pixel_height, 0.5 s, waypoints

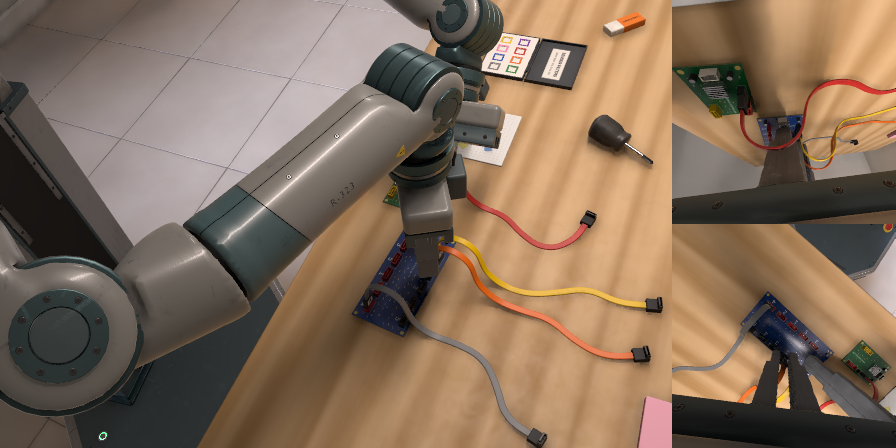R 11 644 431, 1 100 -1, -6 1 100, 14. L 12 657 478, -28 65 -70, 92 -2 -38, 0. Camera 683, -12 79 61, 99 15 0

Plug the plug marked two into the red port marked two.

R412258041500500500486 L420241004505500500500
